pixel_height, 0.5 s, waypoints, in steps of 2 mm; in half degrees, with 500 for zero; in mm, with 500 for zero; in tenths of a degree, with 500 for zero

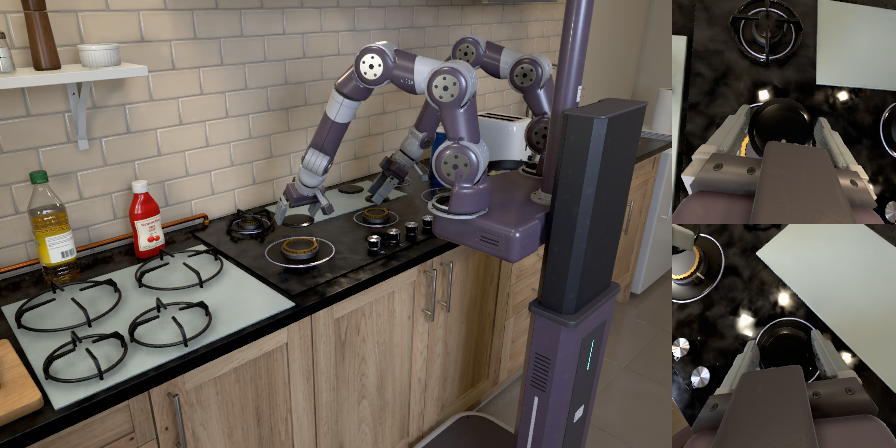R 110 527 1522, -61 79 -6, -10 0 100, 75. L -119 519 1342, -31 82 49, 85 1 53, 93. Base. Camera 1523, -1 38 93, 100 2 0

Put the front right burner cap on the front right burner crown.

R374196495500500500490 L297224498500494499461 B500500500
